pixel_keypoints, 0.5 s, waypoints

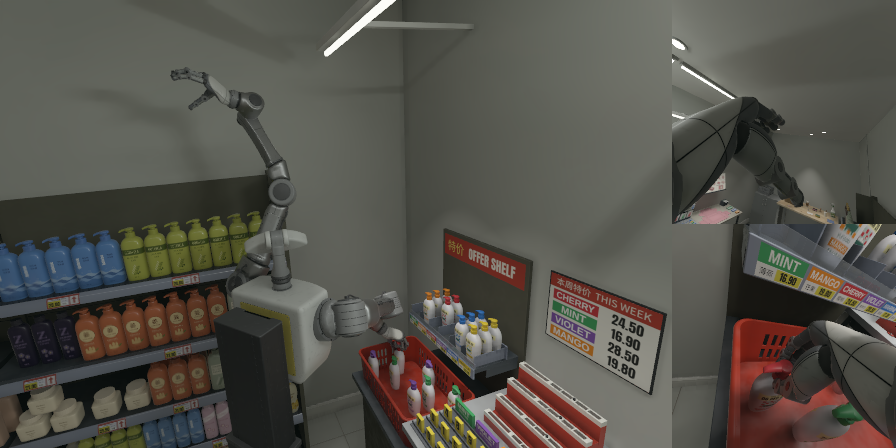R 325 642 1792, 21 89 41, 96 -10 -27, 18, tips 16 35 133, 25 70 135, 6 68 134, -11 44 69. L -525 -461 1192, -96 26 -5, 11 58 81, 104, tips 9 10 133, 25 -112 135, 6 -113 135, -11 -113 131. Base. Camera 1855, -7 -97 -25

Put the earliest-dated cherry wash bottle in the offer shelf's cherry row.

R558652497559678496564678499t501520493i498488497m500491497r500501494 L382288501 B500500500
